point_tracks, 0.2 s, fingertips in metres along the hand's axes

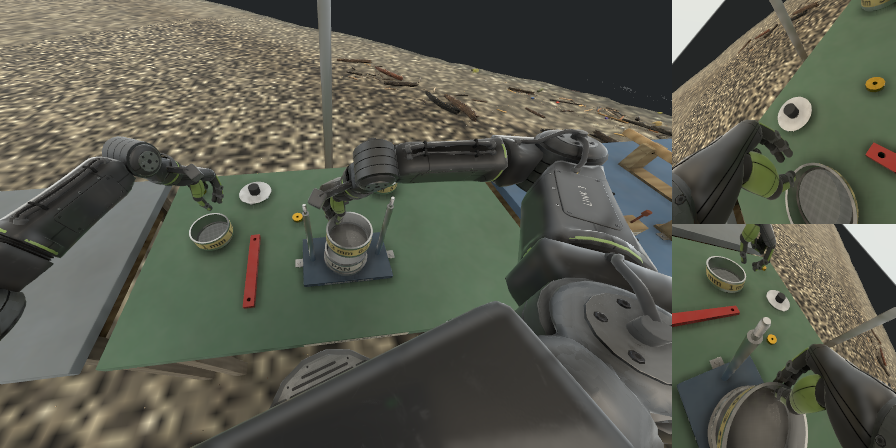R -1 -12 551, 6 68 73, -59 -57 58, 0, tips 15 41 124, 24 52 126, 6 53 124, -10 43 56, -22 42 51. L -346 -60 628, -4 69 72, -23 70 -68, 19, tips 15 -30 124, 24 -63 126, 6 -64 125, -10 -40 66, -22 -40 59. Base. Head -22 52. Camera 1290, 0 -61 -79
0: (331.2, 177.7, 0.463)
1: (337.0, 220.4, 0.545)
2: (332.2, 215.9, 0.557)
3 thumb: (0.015, 0.041, 0.124)
4 index: (0.024, 0.052, 0.126)
5 middle: (0.006, 0.053, 0.124)
6 ring: (-0.010, 0.043, 0.056)
7 little: (-0.022, 0.042, 0.051)
10: (193.6, 164.0, 0.542)
11: (207.3, 206.0, 0.615)
12: (215.7, 197.3, 0.641)
13 thumb: (0.015, -0.030, 0.124)
14 index: (0.024, -0.063, 0.126)
15 middle: (0.006, -0.064, 0.125)
16 ring: (-0.010, -0.040, 0.066)
17 little: (-0.022, -0.040, 0.059)
base: (0.000, 0.000, 0.000)
head: (-0.387, 0.908)

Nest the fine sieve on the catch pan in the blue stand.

0: (328.8, 180.9, 0.470)
1: (335.5, 222.6, 0.551)
2: (330.8, 218.1, 0.563)
3 thumb: (0.021, 0.082, 0.099)
4 index: (0.018, 0.030, 0.114)
5 middle: (0.005, 0.034, 0.113)
6 ring: (-0.011, 0.043, 0.055)
10: (193.5, 163.9, 0.541)
11: (207.3, 206.1, 0.615)
12: (215.7, 197.3, 0.641)
14 index: (0.024, -0.064, 0.126)
17 little: (-0.021, -0.040, 0.059)
head: (-0.384, 0.907)
